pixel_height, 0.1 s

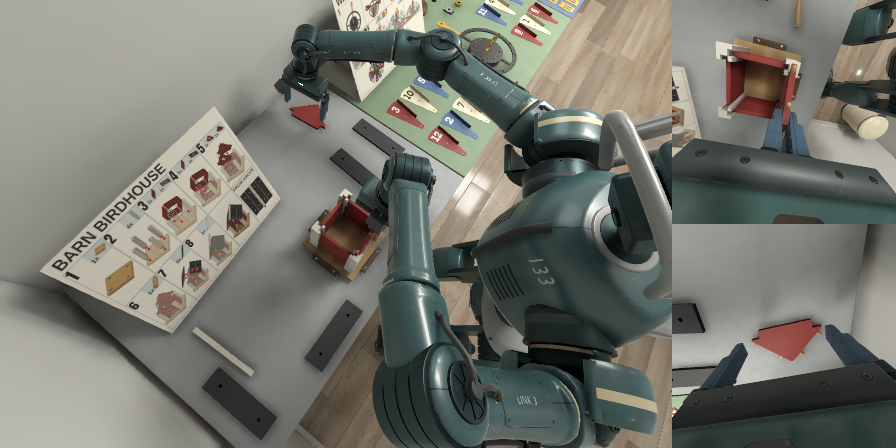R -14 751 668, 0 100 0, -86 0 51, 110. L 149 621 249, 0 100 0, 80 0 -60, 7. Base. Camera 819, 9 92 37, 99 -10 0

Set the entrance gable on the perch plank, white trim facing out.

R304106068 L376226196500500500493 B500500500
